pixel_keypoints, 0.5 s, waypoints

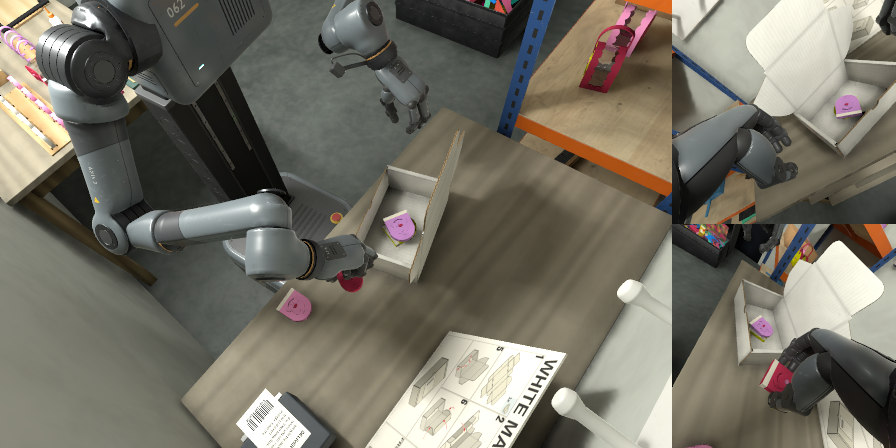R 20 86 810, 16 51 85, 89 -45 10, 42, tips 17 18 124, 26 76 125, 6 76 124, -13 42 57. L 145 -220 913, 14 48 87, -78 -49 40, 25, tips 17 -26 123, 25 -68 124, 6 -67 125, -13 -40 67. Base. Camera 869, -15 -47 -87

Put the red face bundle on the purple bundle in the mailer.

R545446543538507538561493534t500504500i500499500m500498500r500500503 L565281500558341498574351501t500500500i500500500m500501499r500500500 B500500500
